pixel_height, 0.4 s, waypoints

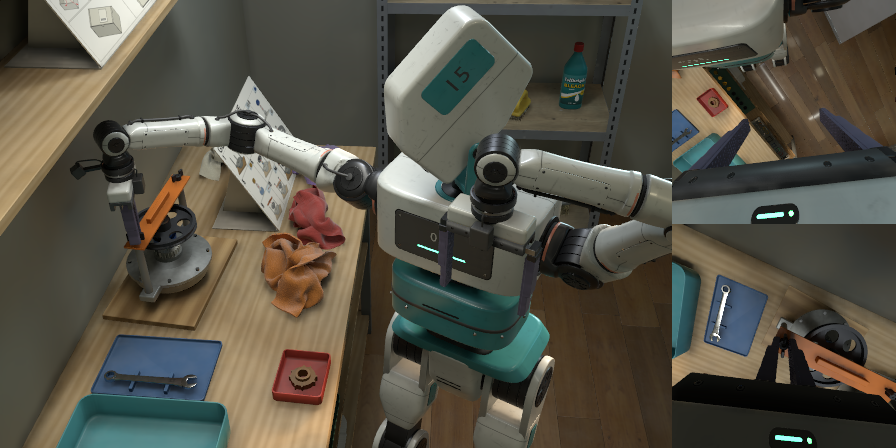R -503 1081 1399, 0 100 0, -11 0 99, 17. L 209 883 960, 0 100 0, 84 0 -55, 128. Base. Camera 1330, -3 61 80, 100 4 0

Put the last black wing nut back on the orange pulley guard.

R134235247500547500495 L483290447 B500500500
